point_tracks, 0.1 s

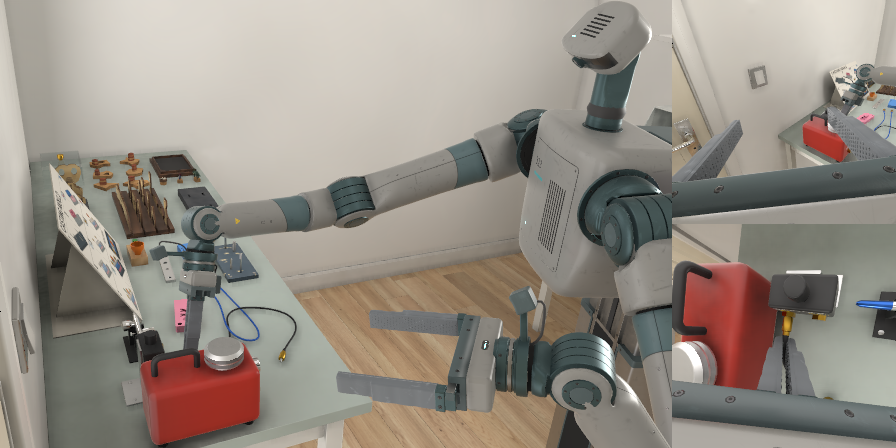R -289 256 1253, -9 100 -4, -40 0 92, 6. L 36 159 807, -94 -4 34, 33 -41 85, 128. Base. Camera 847, 6 -91 -41
0: (195.1, 292.0, 1.258)
1: (190.3, 353.9, 1.241)
2: (187.8, 351.5, 1.265)
10: (458.1, 358.1, 0.766)
11: (378.8, 316.7, 0.870)
12: (345.2, 384.2, 0.744)
base: (0.000, 0.000, 0.000)

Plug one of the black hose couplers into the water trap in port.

0: (197.8, 293.1, 1.261)
1: (189.9, 354.5, 1.244)
2: (187.9, 352.6, 1.263)
10: (454.9, 360.2, 0.766)
11: (376.0, 318.6, 0.870)
12: (342.0, 386.6, 0.744)
base: (0.001, 0.000, 0.001)
